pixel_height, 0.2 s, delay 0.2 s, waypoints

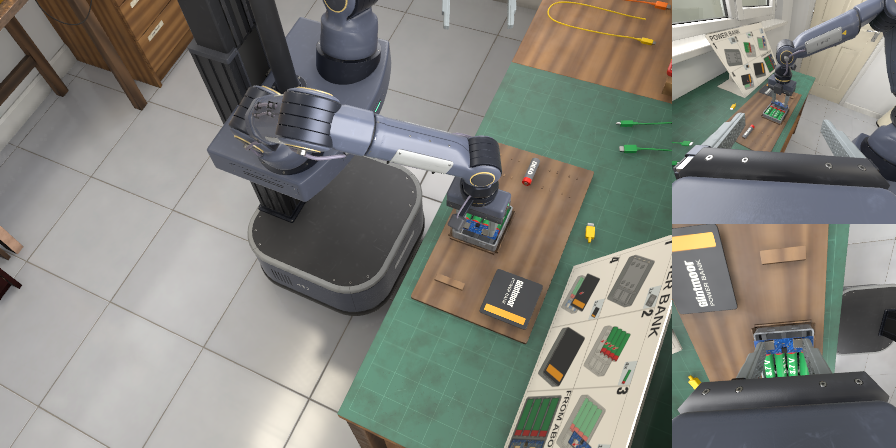R 108 1210 675, 1 100 0, -89 0 46, 52. L 134 968 988, -10 42 -90, -99 -4 10, 110. Base. Camera 1270, -13 86 50, 99 15 0

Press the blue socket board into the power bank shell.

R475227050500500501491 L477020302 B500500500
